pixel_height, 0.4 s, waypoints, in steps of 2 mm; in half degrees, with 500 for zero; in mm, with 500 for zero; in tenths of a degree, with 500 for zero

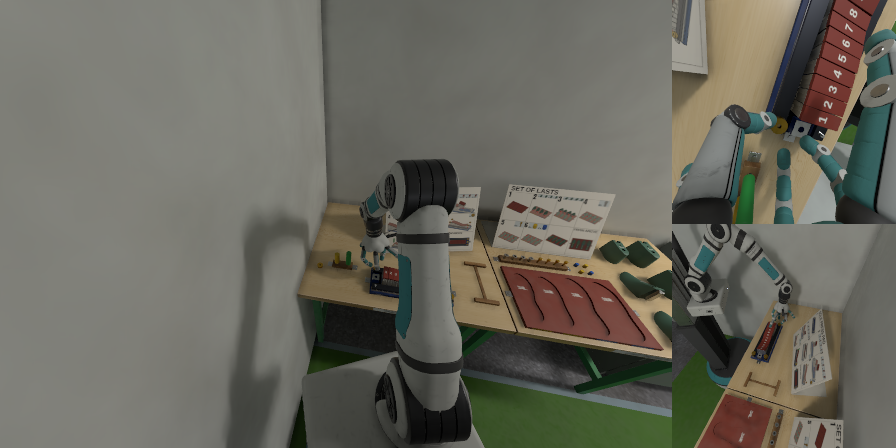R 172 750 560, 18 97 -17, -69 1 -72, 41, tips 0 -28 146, 111 -36 129, 17 23 147, -17 23 147, -112 -36 130. Base. Camera 1634, 0 69 72, 100 0 0

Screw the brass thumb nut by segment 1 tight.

R376264430496475504499t500501500i500500500m500500500r500500500l500500500 B500500500
